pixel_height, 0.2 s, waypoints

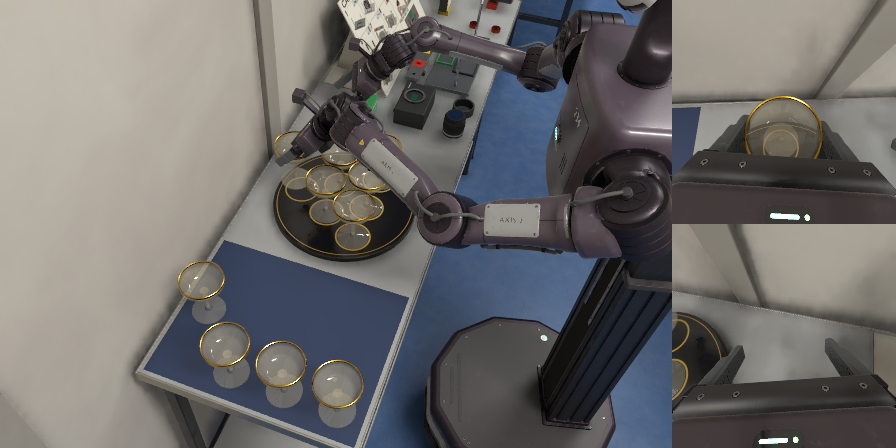R 12 1082 1338, -69 72 3, 4 0 100, 110. L -94 1030 1098, -57 76 31, 47 0 88, 91. Camera 1178, 0 76 64, 100 -1 0

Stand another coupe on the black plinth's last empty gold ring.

R337098095 L295151137500500500491
